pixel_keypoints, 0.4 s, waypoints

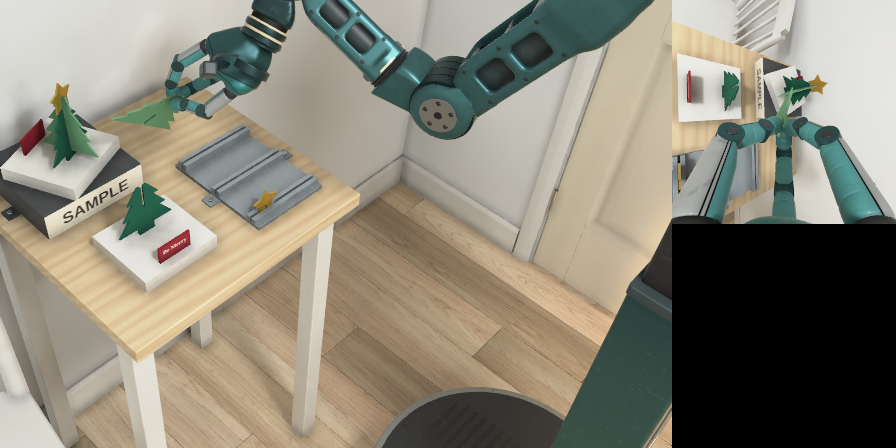R -227 -185 1197, -81 35 47, -22 -93 30, 0, tips 0 -11 152, 4 2 151, -3 2 150. Base. Camera 983, 7 -70 -71

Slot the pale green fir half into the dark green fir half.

R368245467320339474330308496t500524484i473485475m525486478 B500500500
